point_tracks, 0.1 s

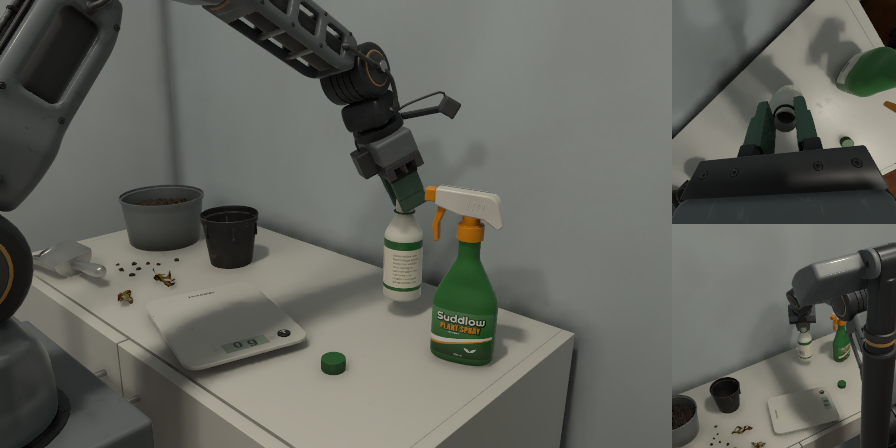R 102 -40 875, 41 82 39, 29 29 -91, 24. Camera 412, 0 -95 -31
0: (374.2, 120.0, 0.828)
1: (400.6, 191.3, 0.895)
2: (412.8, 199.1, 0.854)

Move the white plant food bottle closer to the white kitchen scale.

0: (341.5, 121.2, 0.824)
1: (372.4, 194.2, 0.883)
2: (378.0, 197.8, 0.865)
